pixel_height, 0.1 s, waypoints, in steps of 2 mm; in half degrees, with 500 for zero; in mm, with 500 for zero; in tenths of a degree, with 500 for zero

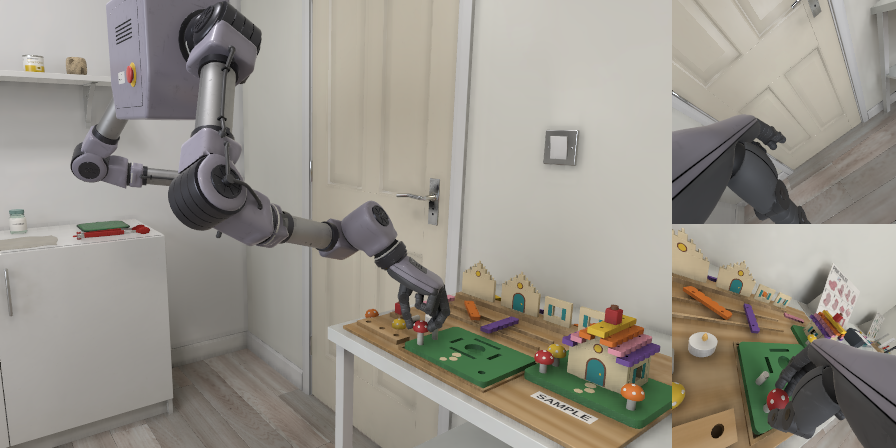R 172 370 944, 3 100 1, 99 -2 -17, 25, tips 14 23 125, 22 63 125, 5 63 125, -12 42 57, -28 39 52. L -329 345 1662, -1 100 1, -81 0 -59, 96, tips 15 12 123, 26 -105 124, 5 -106 125, -16 -106 122, -40 -102 103. Base. Camera 1237, 0 18 98, 100 -1 0

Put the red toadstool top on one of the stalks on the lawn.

R422323432500500501486t501510498i500496499m500495498r500500500l500499501 L234232446499500499500 B500500500
